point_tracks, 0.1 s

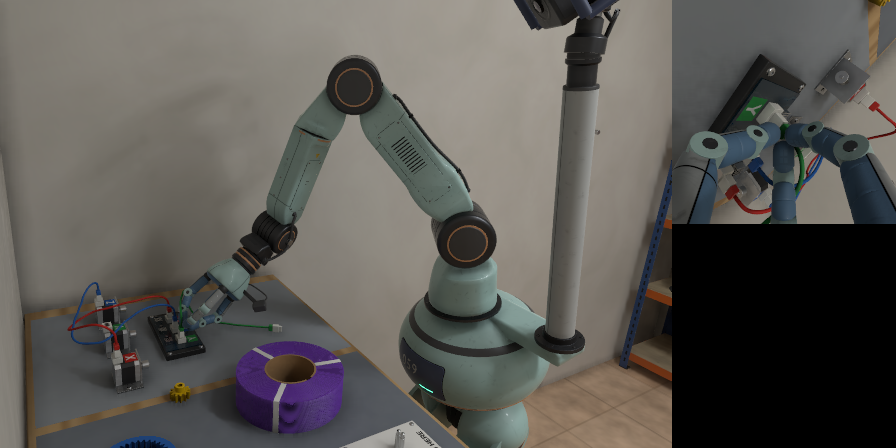R -295 194 1014, -65 71 -26, -43 -63 -65, 5, tips 0 -12 146, 8 5 146, -9 5 146. Base. Camera 552, 6 -96 -29
0: (230.3, 275.8, 1.045)
1: (191.8, 323.1, 1.022)
2: (184.0, 316.8, 1.006)
3: (0.000, -0.012, 0.146)
4: (0.008, 0.005, 0.146)
5: (-0.009, 0.005, 0.146)
base: (0.000, 0.000, 0.000)

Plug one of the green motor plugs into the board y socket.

0: (230.7, 276.2, 1.045)
1: (194.8, 325.6, 1.028)
2: (181.7, 314.9, 1.000)
3: (0.000, -0.019, 0.146)
4: (0.016, 0.009, 0.147)
5: (-0.017, 0.010, 0.147)
